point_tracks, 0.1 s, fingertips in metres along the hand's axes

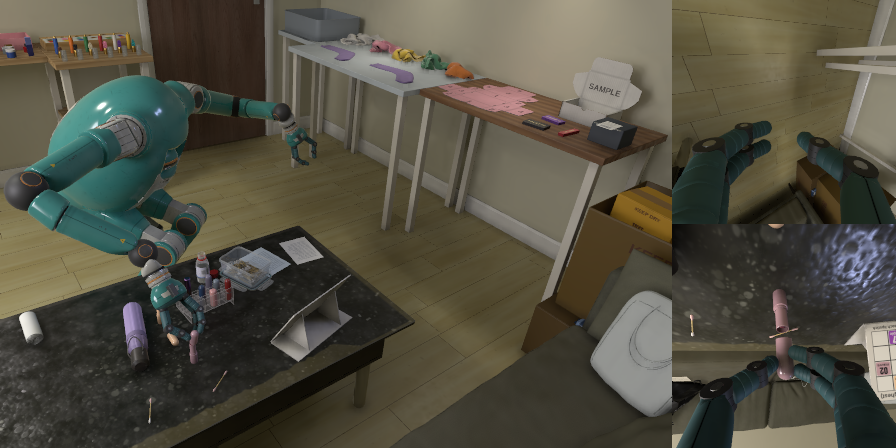R -368 276 1289, 50 86 5, 63 -41 66, 12, tips 0 -14 145, 12 13 146, -12 17 146. L -112 -275 2125, 43 70 56, 77 -61 17, 27, tips 0 23 145, 12 -21 146, -12 -21 146. Base. Camera 1438, 6 -86 -51
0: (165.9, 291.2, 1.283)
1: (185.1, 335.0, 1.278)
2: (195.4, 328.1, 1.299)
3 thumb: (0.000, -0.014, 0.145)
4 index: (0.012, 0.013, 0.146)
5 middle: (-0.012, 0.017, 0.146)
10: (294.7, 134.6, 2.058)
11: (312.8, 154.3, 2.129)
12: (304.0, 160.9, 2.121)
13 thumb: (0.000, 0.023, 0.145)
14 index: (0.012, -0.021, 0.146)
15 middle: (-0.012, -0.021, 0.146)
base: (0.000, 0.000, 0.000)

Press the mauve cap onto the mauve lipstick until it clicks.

0: (165.7, 293.2, 1.286)
1: (186.4, 335.8, 1.286)
2: (192.9, 331.6, 1.299)
3 thumb: (0.000, -0.009, 0.143)
4 index: (0.012, 0.010, 0.145)
5 middle: (-0.012, 0.010, 0.143)
10: (294.8, 134.7, 2.058)
11: (312.9, 154.3, 2.129)
12: (303.9, 161.0, 2.121)
13 thumb: (0.000, 0.024, 0.145)
14 index: (0.012, -0.022, 0.146)
15 middle: (-0.012, -0.022, 0.146)
